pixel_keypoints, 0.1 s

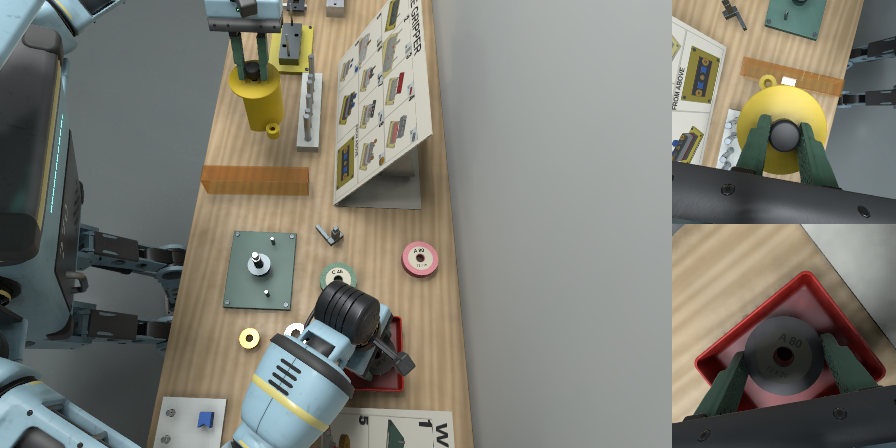R 71 234 720, 27 54 80, -46 80 -38, 71. L -144 -264 691, -3 70 71, -100 -2 -2, 27. Camera 777, 3 -42 -91

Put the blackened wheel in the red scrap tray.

R524660507548661504528723509 L407157499410271500422272499
